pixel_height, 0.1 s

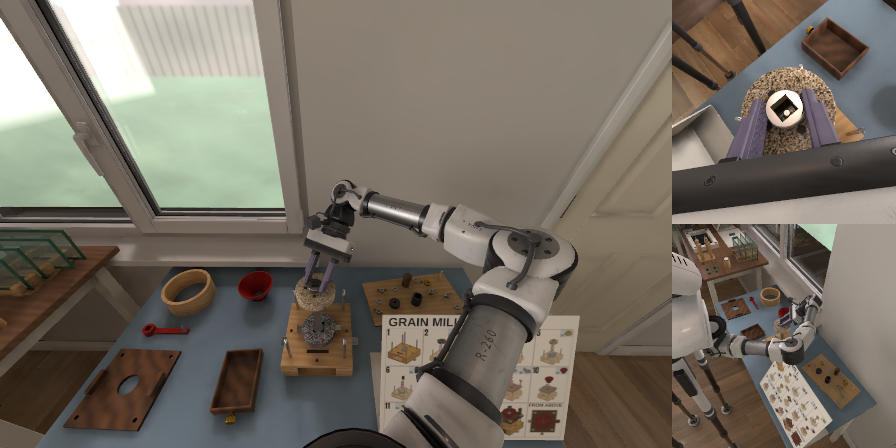R -49 447 363, -35 71 -61, -87 0 50, 36. Base. Camera 721, 0 60 80, 100 0 0

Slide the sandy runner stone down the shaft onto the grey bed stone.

R315287257500500500464 B500500500
